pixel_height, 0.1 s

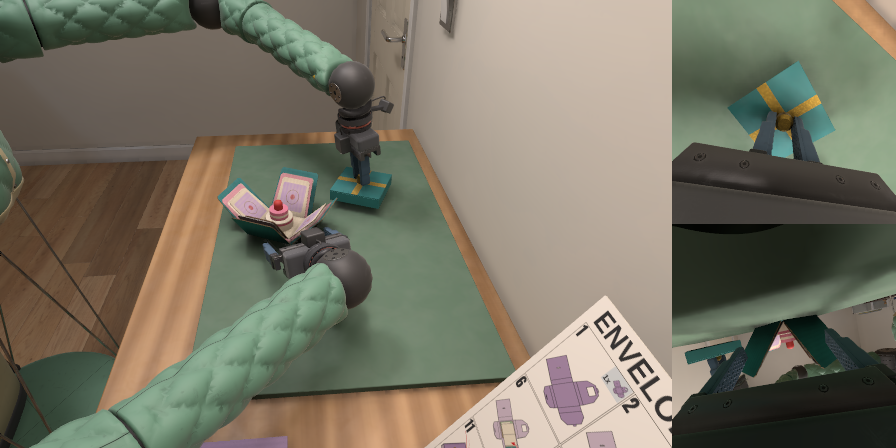R -69 534 681, -38 34 86, -92 0 -40, 109. L 56 513 888, 12 99 6, 43 0 -90, 22. Base. Camera 586, 0 59 81, 100 0 0

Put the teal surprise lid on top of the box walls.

R298241052 L356156119497501499494 B500500500
